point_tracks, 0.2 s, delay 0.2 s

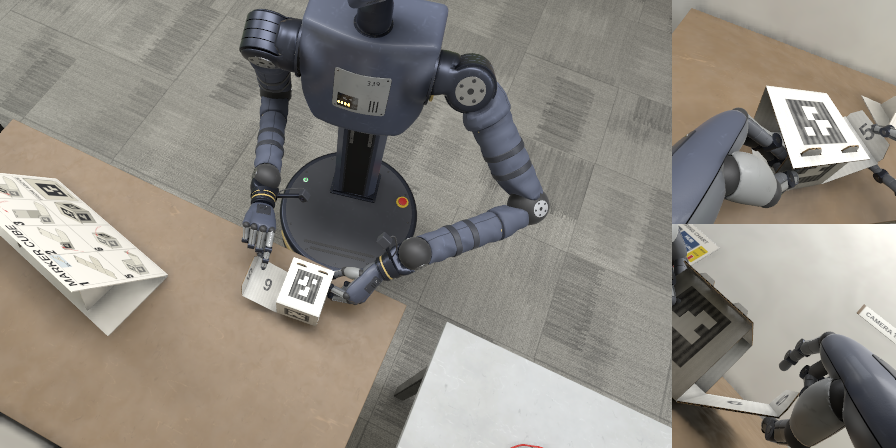R -178 86 1177, -19 98 5, 20 9 -98, 32, tips 14 16 124, 21 85 125, 6 41 64, -10 38 59, -21 37 54. L -25 133 1179, -82 -10 56, 33 -89 33, 0, tips 15 -39 124, 24 -49 125, 6 -50 125, -10 -43 55, -22 -42 50. Base. Camera 1196, 4 -40 -91
0: (268.8, 209.6, 1.171)
1: (259.0, 257.9, 1.202)
2: (260.2, 261.4, 1.151)
3: (0.014, 0.016, 0.124)
4: (0.021, 0.085, 0.125)
5: (0.006, 0.041, 0.064)
6: (-0.010, 0.038, 0.059)
7: (-0.021, 0.037, 0.054)
10: (368.1, 287.9, 1.112)
11: (325.9, 275.3, 1.182)
12: (323.1, 283.1, 1.176)
13: (0.015, -0.039, 0.124)
14: (0.024, -0.049, 0.125)
15: (0.006, -0.050, 0.125)
16: (-0.010, -0.043, 0.055)
17: (-0.022, -0.042, 0.050)
base: (0.000, 0.000, 0.000)

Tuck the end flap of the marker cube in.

0: (264.6, 207.7, 1.159)
1: (262.1, 258.8, 1.182)
2: (257.8, 259.9, 1.131)
3: (0.014, 0.017, 0.124)
4: (0.021, 0.086, 0.125)
5: (0.006, 0.040, 0.064)
10: (366.0, 287.6, 1.113)
11: (325.1, 275.8, 1.188)
12: (322.3, 283.7, 1.181)
13: (0.022, -0.078, 0.102)
14: (0.018, -0.030, 0.115)
15: (0.004, -0.030, 0.111)
17: (-0.022, -0.042, 0.051)
